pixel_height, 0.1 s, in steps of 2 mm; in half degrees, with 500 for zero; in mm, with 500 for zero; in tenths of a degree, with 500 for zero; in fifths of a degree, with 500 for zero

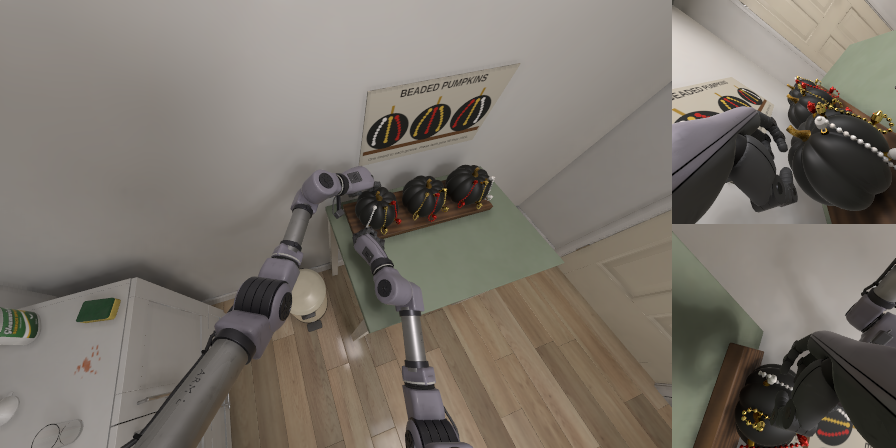R 121 672 348, 36 41 84, -89 -11 44, 13, tips 16 28 108, 23 69 114, 5 44 75, -11 40 66, -27 38 59. L 99 605 481, 23 88 41, -89 36 -29, 11, tips 15 -28 109, 22 -64 110, 5 -43 74, -11 -40 66, -27 -38 59. Base. Head 0 60. Camera 1592, 0 87 50, 100 0 0

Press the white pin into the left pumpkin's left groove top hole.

R370236462500500500498t499499501i500496496m500500500r500500500l500500500 L365191500506513508501t500500500i500500500m500500500r500500500l500500500 B500500500
